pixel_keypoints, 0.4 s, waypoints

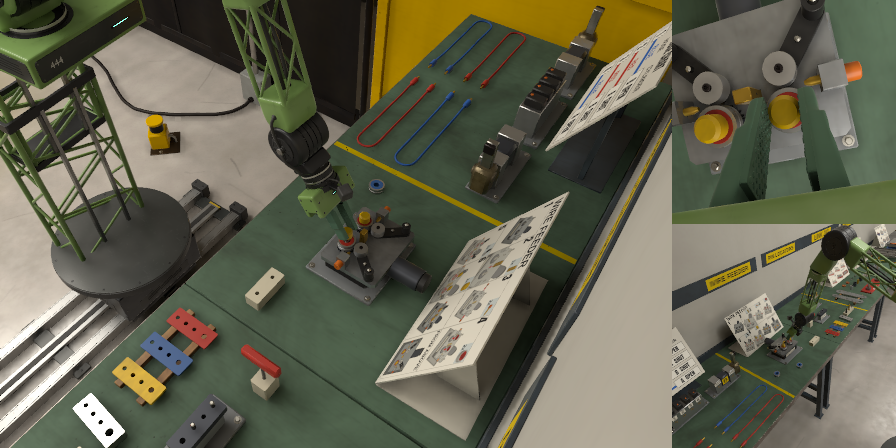R 28 23 1190, 41 78 47, -59 62 -52, 22. Base. Camera 1040, 1 -63 -77

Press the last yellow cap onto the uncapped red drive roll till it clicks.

R489455513515518508509527517
